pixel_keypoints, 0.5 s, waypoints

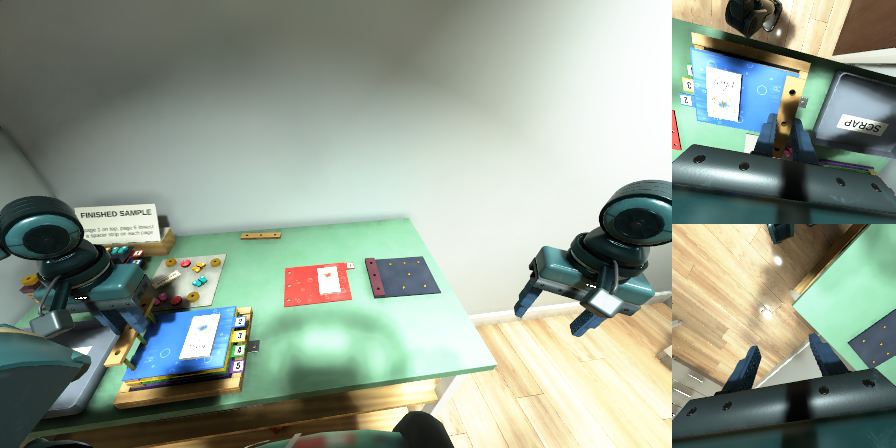R 345 151 411, 0 79 61, -90 -27 35, 68. L -346 169 425, 0 79 61, -99 8 -10, 21. Base. Camera 1309, 0 -79 -61

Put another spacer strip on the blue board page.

R756562500743655499679622501 L258590526289659523307656520 B500500499
